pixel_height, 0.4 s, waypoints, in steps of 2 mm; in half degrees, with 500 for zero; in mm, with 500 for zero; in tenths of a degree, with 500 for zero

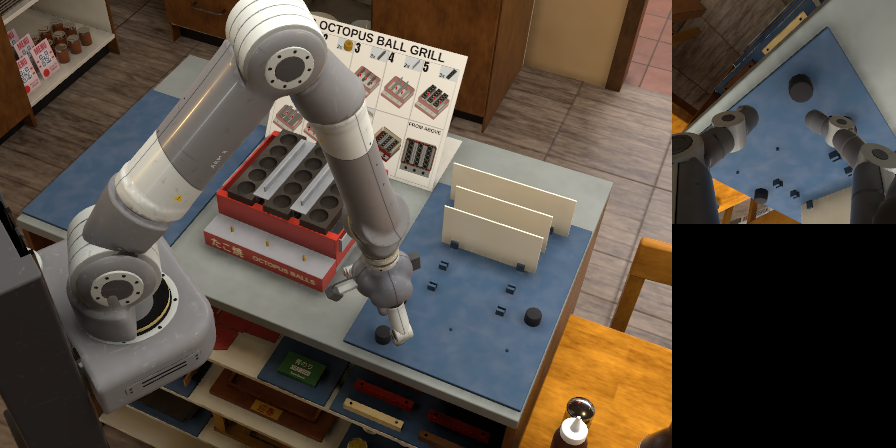R 87 1216 940, 12 99 5, -35 0 94, 45, tips 0 -37 176, 30 124 157, 0 31 178, -30 121 160. Base. Camera 2146, -1 72 70, 100 1 0

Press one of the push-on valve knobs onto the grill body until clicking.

R382316456500497498496t500503500i500500499m500500500r500503497 B500500500
